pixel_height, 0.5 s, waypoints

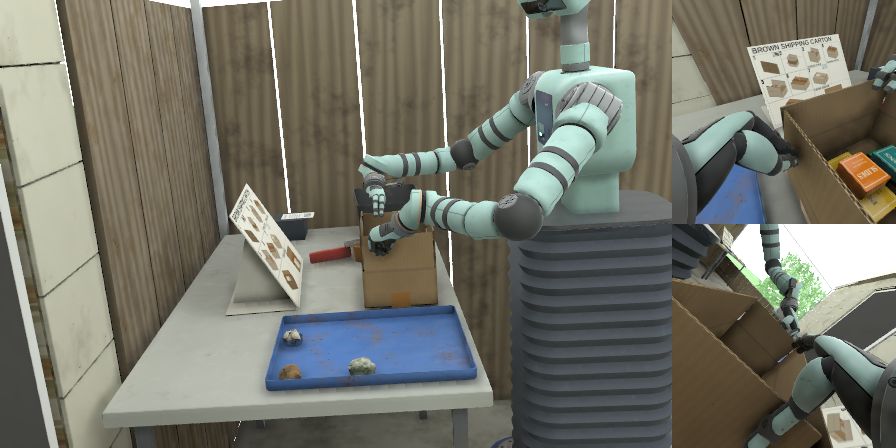R 84 485 1855, -2 91 -41, -6 -41 -91, 81, tips 13 -28 92, 18 106 93, 3 107 94. L 76 503 1644, 4 79 61, 100 0 -7, 0, tips 12 -32 104, 17 -39 104, 4 -41 105. Base. Camera 660, -2 25 97, 100 8 0

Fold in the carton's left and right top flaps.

R380231158500499500500t500500501m500500500 L383250140500499500500t501495499i500501500m500500500 B500500500
